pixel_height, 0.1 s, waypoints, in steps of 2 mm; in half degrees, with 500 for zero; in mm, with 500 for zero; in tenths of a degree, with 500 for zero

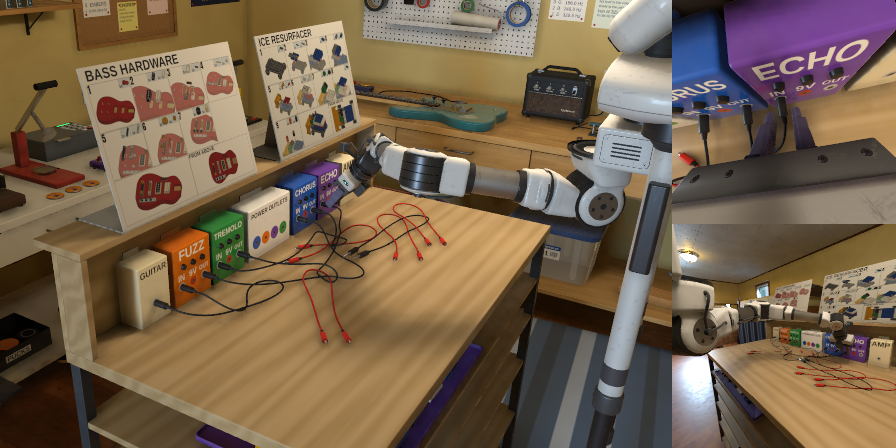R 15 689 1777, -54 79 30, 49 0 87, 22. Base. Camera 1600, 1 39 92, 100 -3 0

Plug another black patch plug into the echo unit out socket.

R340192470501500500500 B500499500
